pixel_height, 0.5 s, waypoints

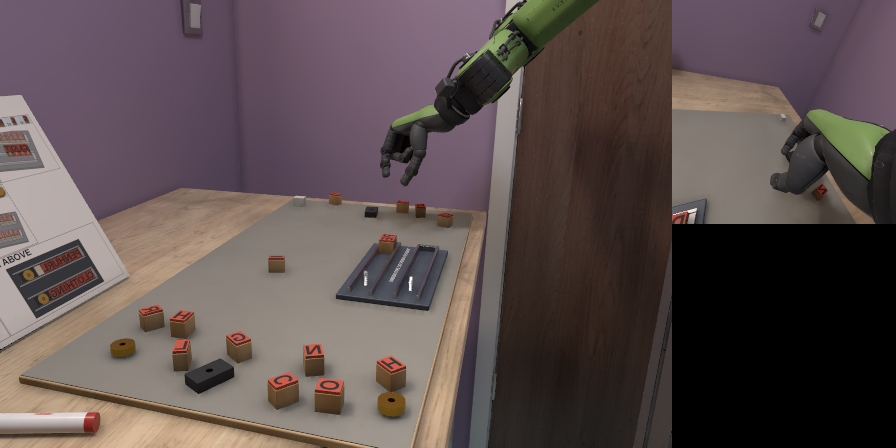R 108 203 980, -28 96 -7, -60 -12 79, 19, tips 15 23 124, 15 71 125, 6 43 74, -10 40 66. Base. Camera 320, 0 29 96, 100 0 0

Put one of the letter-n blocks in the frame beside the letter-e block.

R418181095492555503501t500500500i500499500m500500500r500500500 B500500500
